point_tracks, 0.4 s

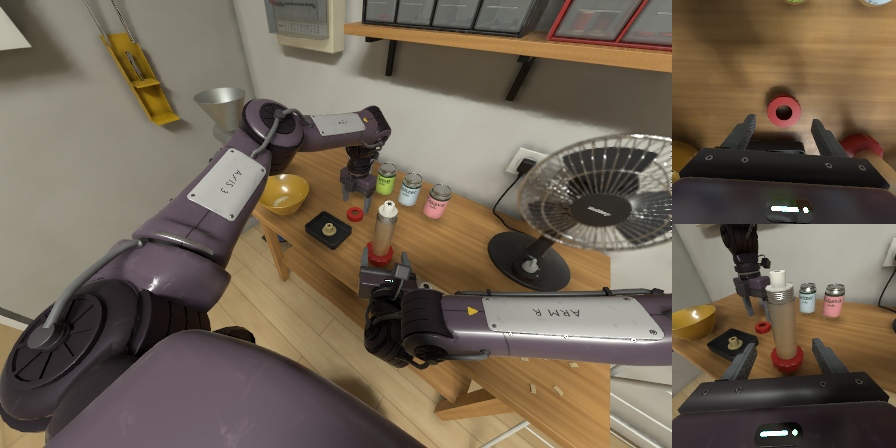R 116 75 534, 14 -52 84, 99 11 -10, 80. L 68 -71 763, 0 69 73, 72 50 -47, 80. Base. Camera 571, 0 -69 -73
0: (386.2, 294.0, 0.433)
1: (362.7, 251.9, 0.539)
2: (405.0, 257.2, 0.529)
10: (357.3, 172.3, 0.676)
11: (366.4, 209.2, 0.740)
12: (343.9, 195.8, 0.787)
base: (0.000, 0.000, 0.000)

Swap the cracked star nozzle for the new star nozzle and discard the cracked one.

0: (386.0, 289.1, 0.443)
1: (362.9, 248.7, 0.549)
2: (404.5, 253.9, 0.539)
10: (357.4, 173.8, 0.679)
11: (366.4, 210.4, 0.743)
12: (344.0, 197.0, 0.790)
